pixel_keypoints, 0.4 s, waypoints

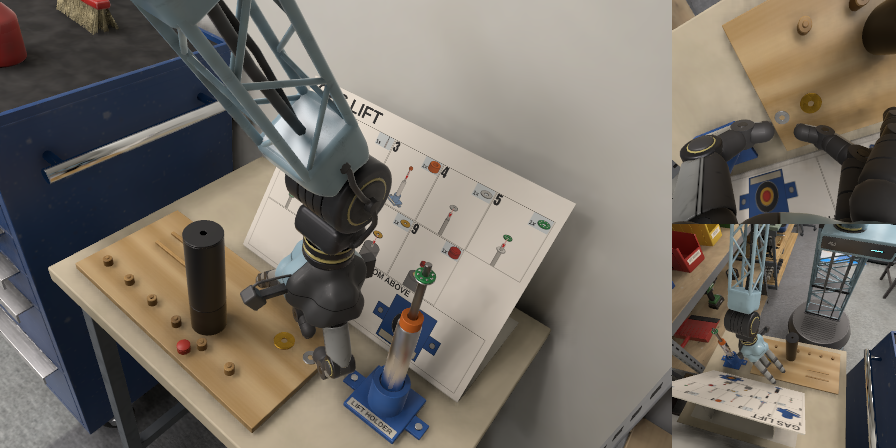R -29 164 728, -11 75 65, -42 -63 65, 23, tips 0 -24 158, 30 125 157, 0 22 161, -30 125 157. Camera 1393, 11 -75 -65

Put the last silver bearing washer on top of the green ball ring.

R481608516480713515468676514t500500500i500500500m500500500r500500500
